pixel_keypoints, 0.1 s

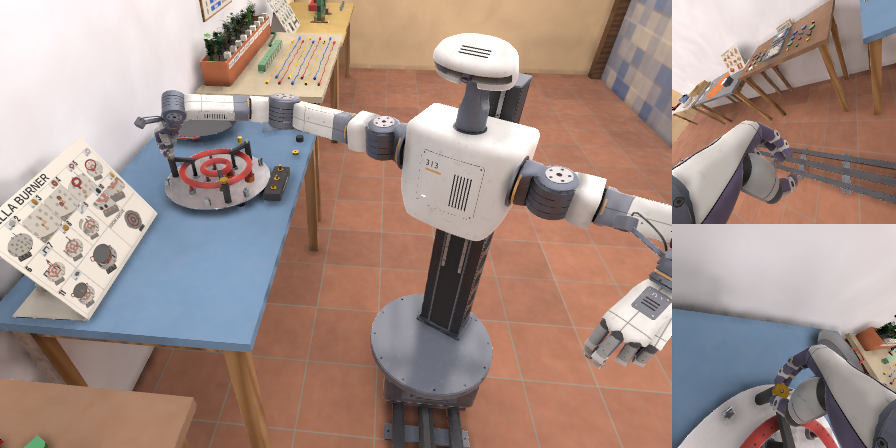R -554 -232 1422, 0 78 62, -67 -46 58, 15, tips 18 31 124, 24 59 125, 9 63 126, -10 43 56, -22 41 51. L 434 204 693, 0 77 63, 83 -35 43, 25, tips 15 -27 124, 24 -67 126, 7 -67 126, -10 -40 66, -21 -40 60. Base. Camera 819, -1 -78 -63

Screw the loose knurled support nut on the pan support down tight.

R325344500335396503333393498t504534485i497486494m496481491r500500500l501500500 L798613500772677499758695502t500500500m500500500r500500500l500500499
